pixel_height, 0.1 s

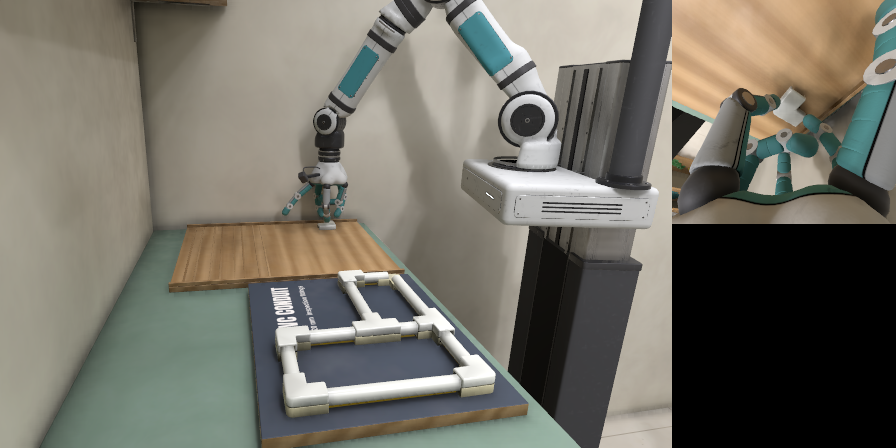R -13 334 1210, 0 100 0, 8 0 100, 45, tips 0 -21 147, 111 -36 130, 20 28 146, -21 30 146, 20 6 93. Base. Camera 387, 1 28 96, 100 -3 0

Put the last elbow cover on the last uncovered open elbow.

R327214053500500500508t500500500i501500499m501502500r494508501l500500500 B500500500
